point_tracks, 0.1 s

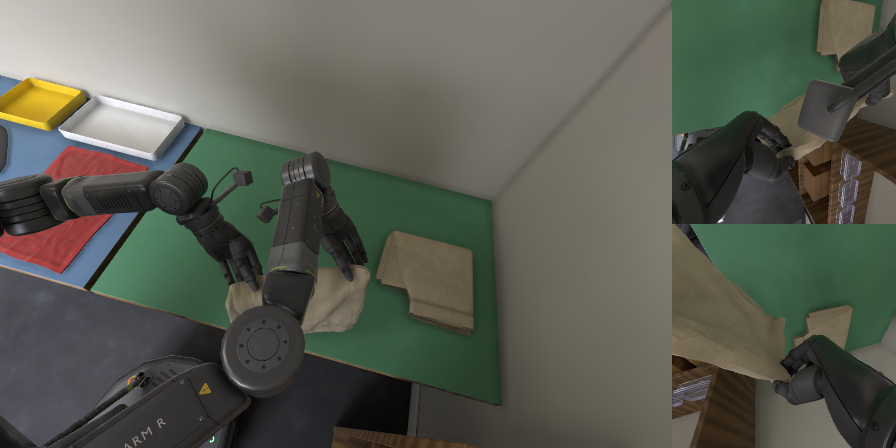R 27 102 636, 45 88 -13, 7 11 99, 5, tips 17 36 124, 20 56 126, 4 56 125, -12 51 122, -28 83 109. L -156 117 603, 45 88 -13, -6 -11 -99, 5, tips 15 -36 124, 21 -56 126, 4 -56 125, -13 -52 123, -28 -51 109. Base. Camera 885, 11 -53 -84
0: (322.4, 221.3, 0.652)
1: (348.2, 273.2, 0.623)
2: (348.5, 272.6, 0.648)
3: (0.017, 0.036, 0.124)
4: (0.020, 0.056, 0.126)
5: (0.004, 0.056, 0.125)
6: (-0.012, 0.051, 0.122)
7: (-0.028, 0.083, 0.109)
10: (229.8, 228.6, 0.618)
11: (252.8, 283.8, 0.590)
12: (256.9, 282.8, 0.615)
13: (0.015, -0.036, 0.124)
14: (0.021, -0.056, 0.126)
15: (0.004, -0.056, 0.125)
16: (-0.013, -0.052, 0.123)
17: (-0.028, -0.051, 0.109)
base: (0.000, 0.000, 0.000)

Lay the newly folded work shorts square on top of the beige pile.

0: (322.5, 221.4, 0.651)
1: (348.4, 273.3, 0.626)
2: (348.6, 272.8, 0.645)
3: (0.016, 0.047, 0.121)
4: (0.020, 0.049, 0.123)
5: (0.004, 0.053, 0.124)
6: (-0.012, 0.050, 0.121)
7: (-0.028, 0.084, 0.109)
10: (229.7, 228.7, 0.618)
11: (253.1, 283.9, 0.592)
12: (256.4, 283.0, 0.612)
13: (0.018, -0.062, 0.114)
14: (0.020, -0.041, 0.120)
15: (0.004, -0.048, 0.121)
16: (-0.013, -0.050, 0.122)
base: (0.010, -0.002, -0.011)
